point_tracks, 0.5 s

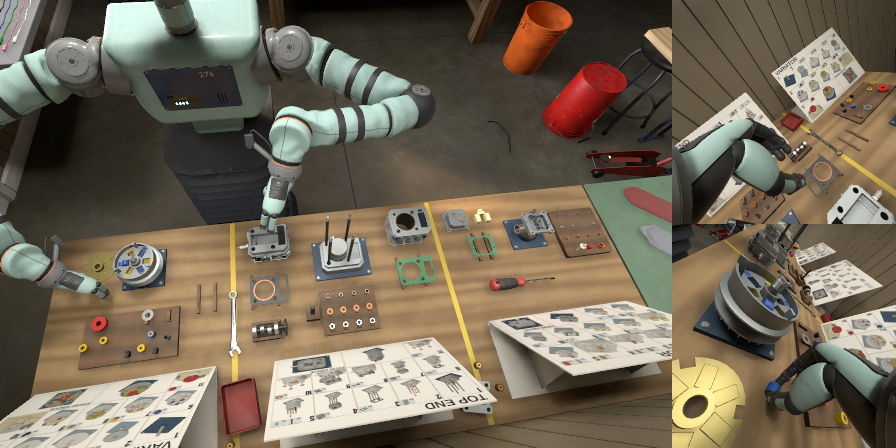R -624 180 935, -4 45 89, 94 33 -12, 4, tips 13 27 105, 13 49 105, 5 37 61. L -150 -16 767, -30 41 86, 3 -90 44, 30, tips 13 -18 105, 18 -61 105, 4 -60 105. Base. Camera 965, 5 -44 -89
0: (72.6, 276.3, 0.828)
1: (97.1, 288.8, 0.936)
2: (104.6, 292.0, 0.934)
3: (0.013, 0.027, 0.105)
4: (0.013, 0.049, 0.105)
5: (0.005, 0.037, 0.061)
10: (274.8, 188.3, 0.664)
11: (267.5, 205.7, 0.778)
12: (264.9, 225.9, 0.756)
13: (0.013, -0.018, 0.105)
14: (0.018, -0.061, 0.105)
15: (0.004, -0.060, 0.105)
base: (0.000, 0.000, 0.000)

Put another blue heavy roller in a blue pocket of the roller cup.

0: (68.1, 264.8, 0.791)
1: (95.5, 278.2, 0.901)
2: (102.1, 280.9, 0.899)
3: (0.014, 0.041, 0.099)
4: (0.015, 0.036, 0.100)
5: (0.005, 0.037, 0.056)
10: (274.9, 188.3, 0.664)
11: (267.5, 205.7, 0.778)
12: (264.8, 226.0, 0.756)
14: (0.018, -0.060, 0.105)
15: (0.004, -0.061, 0.105)
